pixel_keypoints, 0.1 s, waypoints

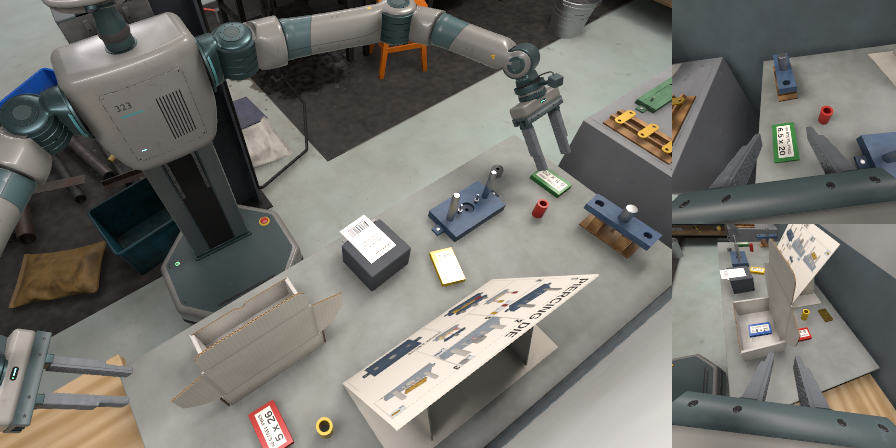R -349 264 682, 70 32 64, 15 81 -57, 36. L 559 -171 1082, 44 86 27, -80 51 -30, 82. Base. Camera 905, -5 -57 -82

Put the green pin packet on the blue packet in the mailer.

R201732500 L699342505701419505726392505 B500500500
